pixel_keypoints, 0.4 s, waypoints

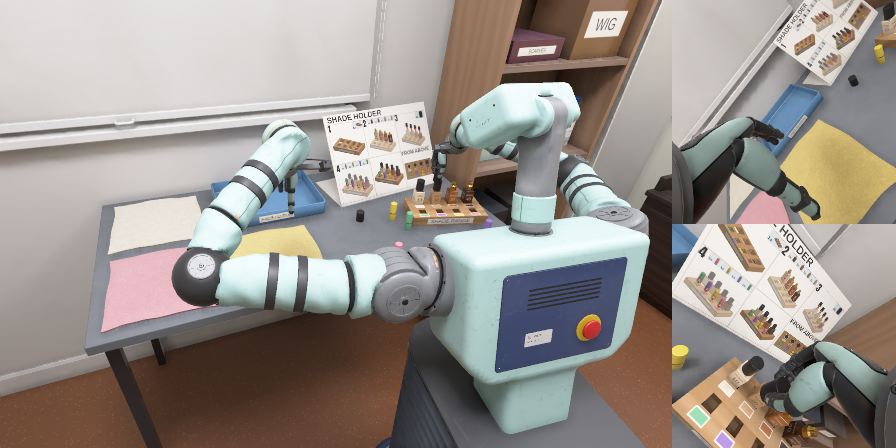R 312 -159 1224, -4 82 56, -16 -56 81, 18, tips 13 23 104, 17 53 105, 3 54 106. L -112 -59 922, -4 82 56, 25 55 -79, 81, tips 13 10 103, 18 -89 104, 3 -89 105. Base. Camera 707, 4 -82 -56

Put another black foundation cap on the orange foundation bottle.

R622362524616418527612414518t501512496i500493498m501495498 L449389500455478500448445500 B500501500
